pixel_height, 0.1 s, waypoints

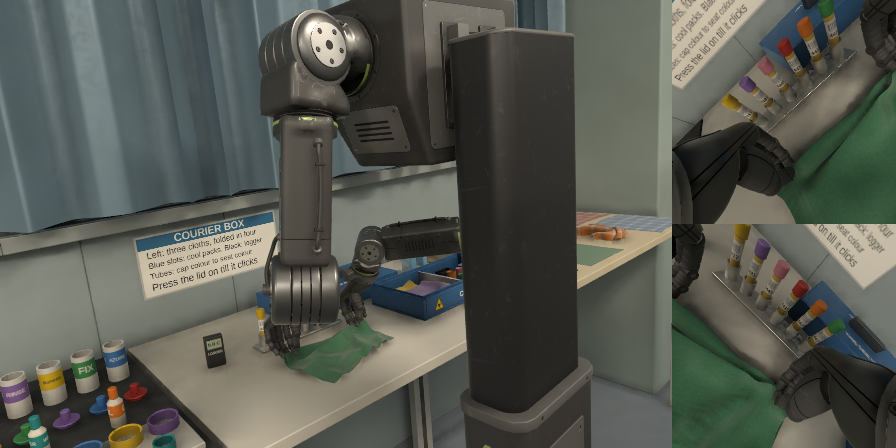R 3 448 1098, 13 98 -16, -64 21 74, 0, tips 15 37 101, 17 50 105, 3 49 104, -11 46 102, -23 47 92. L -136 448 980, 13 98 -15, 62 -20 -76, 0, tips 14 -37 102, 18 -48 105, 3 -47 105, -11 -44 102, -23 -46 92. Base. Camera 473, -2 19 98, 99 10 0

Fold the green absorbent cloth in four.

R356322025501500500501t500511495i500489496m500496498r500501500l500500500 L293350025500500501510t499509503i500498500m500496501r500493500l500494500 B500500500
